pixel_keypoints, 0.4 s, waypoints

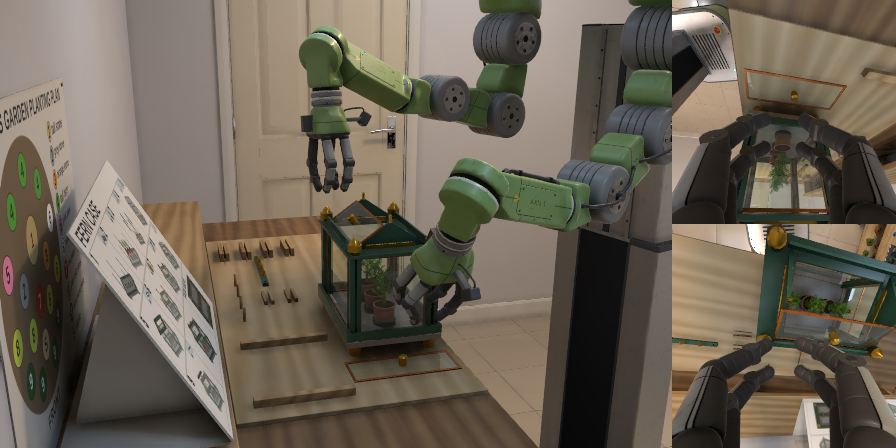R -10 -77 1284, 5 99 15, 41 11 -91, 24, tips 18 -20 146, 18 20 146, -18 20 146, -18 -20 146. L 143 135 1077, -19 72 67, -92 11 -37, 29, tips 19 23 146, 18 -23 147, -18 -23 147, -18 22 146. Base. Camera 550, -1 -96 -27

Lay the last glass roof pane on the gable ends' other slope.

R490325590476409563494406570t500499500i500501500m500500500r500500500 L578580538550651541579646535t500500500i500500500m500500499r500500500 B500500500
